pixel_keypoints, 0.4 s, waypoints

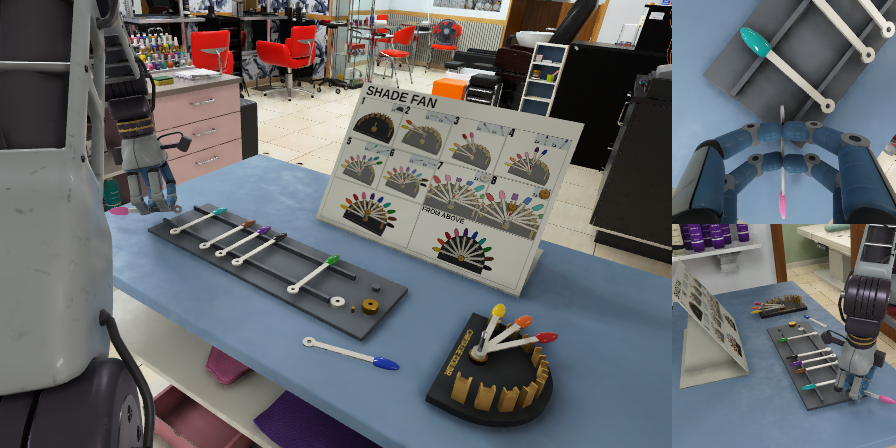R -339 -23 853, 14 92 36, 11 34 -93, 0, tips 18 -8 129, 18 6 129, -18 6 127, -18 -8 131. Base. Camera 437, 6 -88 -48

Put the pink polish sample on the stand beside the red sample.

R300383427326473443321480443t500511492i500483487m500486494r500520482
